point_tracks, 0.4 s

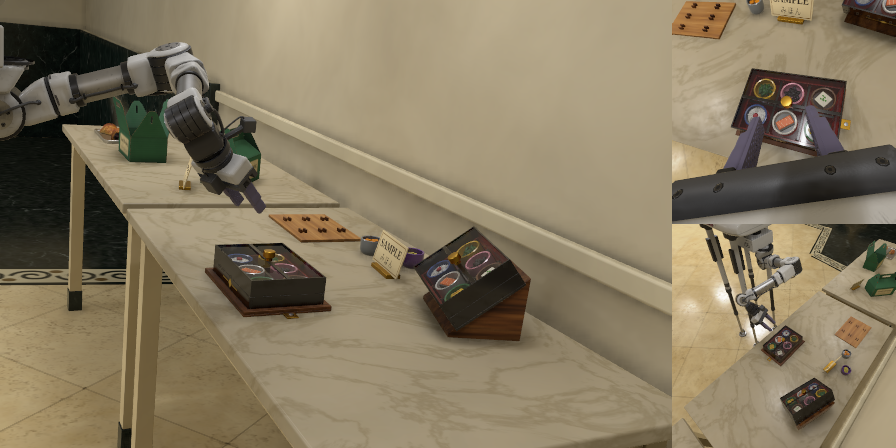R -166 -41 1464, 37 60 71, 76 24 -60, 50. Base. Camera 543, 11 -96 -25
0: (216.5, 159.0, 1.379)
1: (234.3, 196.9, 1.485)
2: (259.9, 205.4, 1.442)
base: (0.000, 0.000, 0.000)

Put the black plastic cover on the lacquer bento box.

done
